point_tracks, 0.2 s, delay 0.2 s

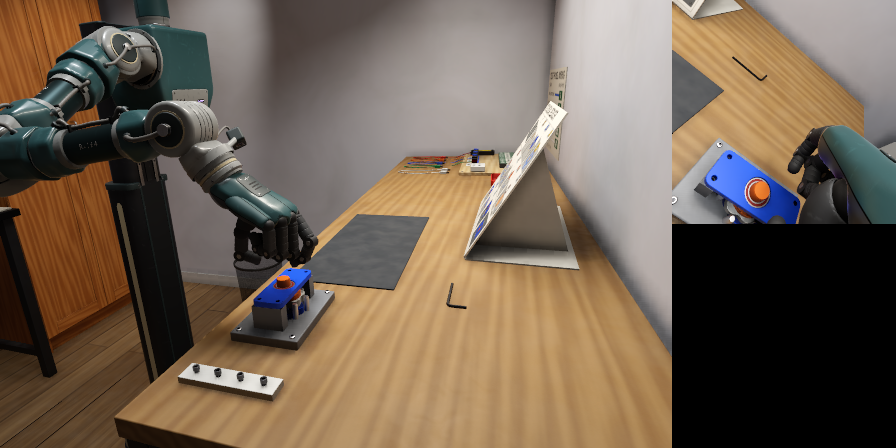R -84 61 602, 5 95 31, 96 4 -28, 28, tips 16 17 108, 16 76 108, 7 44 74, -10 40 66, -22 39 60. Base. Camera 318, -6 -95 -30
0: (266.4, 182.5, 0.564)
1: (259.4, 265.1, 0.608)
2: (290.6, 267.5, 0.595)
3: (0.016, 0.017, 0.108)
4: (0.016, 0.076, 0.108)
5: (0.007, 0.044, 0.074)
6: (-0.010, 0.040, 0.066)
7: (-0.022, 0.039, 0.060)
base: (0.000, 0.000, 0.000)

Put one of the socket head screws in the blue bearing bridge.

0: (221.7, 199.2, 0.519)
1: (223.3, 294.0, 0.543)
2: (246.1, 292.3, 0.542)
3: (0.018, 0.029, 0.106)
4: (0.017, 0.063, 0.107)
5: (0.007, 0.044, 0.073)
